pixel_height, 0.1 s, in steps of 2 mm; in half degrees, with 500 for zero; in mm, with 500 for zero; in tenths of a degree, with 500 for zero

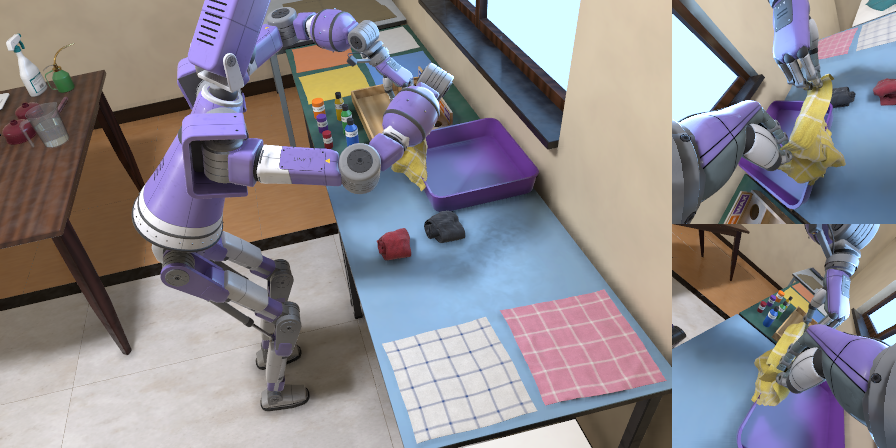R 103 862 1328, 0 100 0, -32 0 95, 0, tips 16 44 123, 21 58 125, 4 54 125, -12 50 122. L 72 862 1481, 0 100 0, -86 0 51, 0, tips 15 -42 123, 21 -57 125, 4 -56 125, -13 -51 122. Base. Camera 1876, -9 66 75, 99 13 0

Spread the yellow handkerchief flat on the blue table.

R412138497500500500500t501507498i499493498m500497498r500500500 L396110497500500500500t501492497i500507498m500502499r500500500 B500500500
